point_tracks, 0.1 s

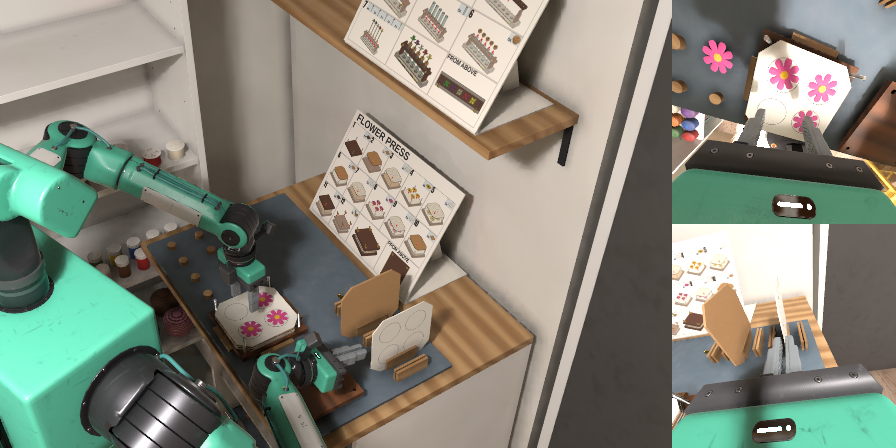R 45 260 1651, 81 -14 57, 55 54 -64, 6. L -200 163 1793, 0 77 64, 67 48 -57, 55. Base. Camera 1366, 0 -77 -64
0: (308.1, 365.7, 1.582)
1: (353.5, 347.3, 1.659)
2: (360.6, 355.4, 1.643)
10: (239.9, 256.8, 1.716)
11: (254.2, 306.4, 1.772)
12: (233.5, 288.4, 1.814)
base: (0.000, 0.000, 0.000)

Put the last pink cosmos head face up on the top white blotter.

0: (308.2, 365.7, 1.583)
1: (353.2, 347.0, 1.661)
2: (361.0, 355.7, 1.643)
10: (235.8, 241.7, 1.753)
11: (249.9, 290.8, 1.808)
12: (229.7, 273.5, 1.851)
